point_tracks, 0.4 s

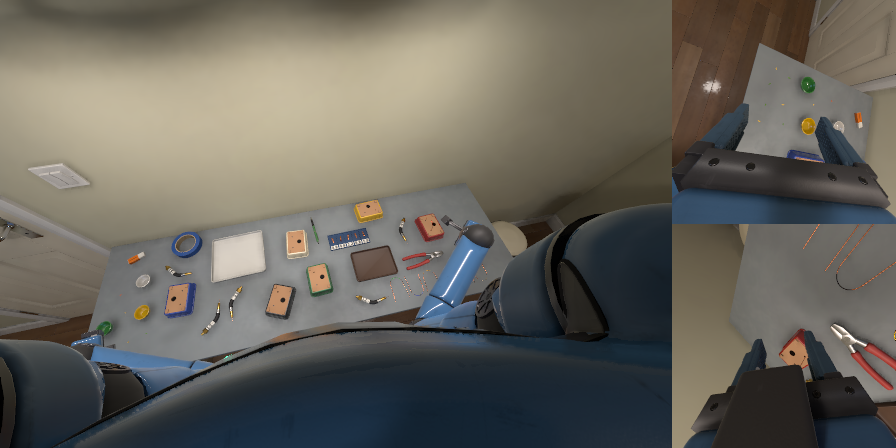R 473 41 866, 34 1 94, -41 90 13, 56. L -656 360 642, -57 33 75, -27 -94 21, 94. Base. Head -11 60. Camera 910, 0 -50 -87
0: (469.3, 235.1, 0.753)
1: (467.7, 224.7, 0.861)
2: (457.8, 243.1, 0.871)
10: (86.0, 358.5, 0.552)
11: (95.0, 332.4, 0.654)
12: (97.5, 376.3, 0.631)
base: (0.000, 0.000, 0.000)
head: (-0.193, 1.047)

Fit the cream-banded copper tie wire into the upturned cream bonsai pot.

0: (493.0, 256.9, 0.750)
1: (487.3, 245.2, 0.860)
2: (469.2, 257.4, 0.874)
10: (86.2, 358.4, 0.552)
11: (95.1, 332.4, 0.654)
12: (97.6, 376.2, 0.630)
head: (-0.193, 1.046)
